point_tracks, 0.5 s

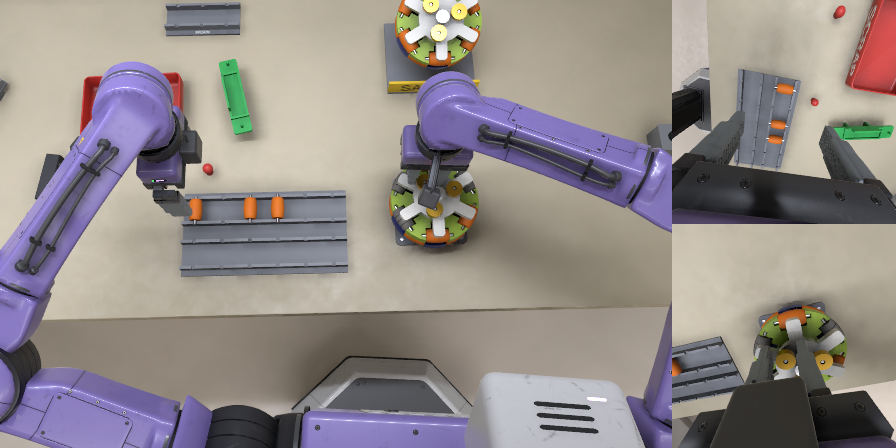R 140 -78 924, 0 29 96, 100 3 -1, 32. L -219 -69 843, 0 28 96, -3 -96 28, 94. Base. Camera 963, 0 -29 -96
0: (437.4, 140.5, 0.809)
1: (408.1, 172.5, 0.924)
2: (441.3, 173.4, 0.924)
10: (156.8, 139.2, 0.727)
11: (183.0, 137.8, 0.859)
12: (179.3, 212.6, 0.826)
base: (0.000, 0.000, 0.000)

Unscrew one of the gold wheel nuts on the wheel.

0: (434.9, 142.4, 0.813)
1: (410.1, 177.9, 0.926)
2: (434.8, 171.2, 0.929)
10: (156.9, 139.2, 0.727)
11: (183.1, 137.9, 0.859)
12: (179.3, 212.7, 0.826)
